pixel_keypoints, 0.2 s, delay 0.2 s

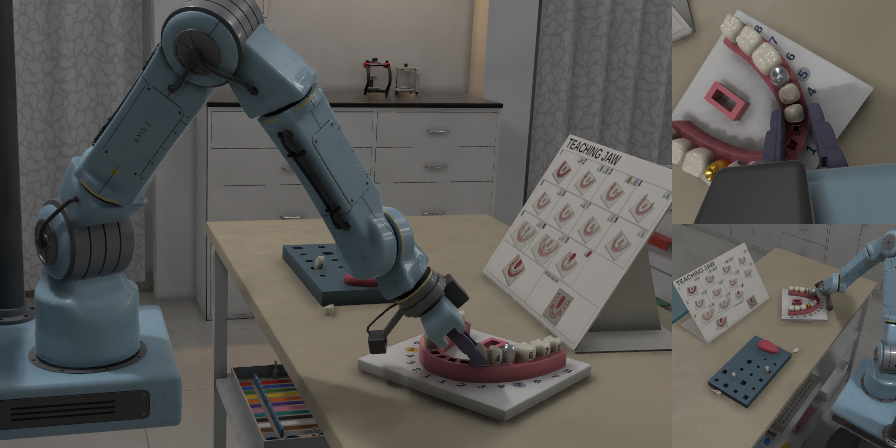R 178 162 1259, 67 72 19, 3 23 -97, 25. Base. Camera 494, 3 -97 -23

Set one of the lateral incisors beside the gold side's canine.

R573547498625641499630659499 B500500500
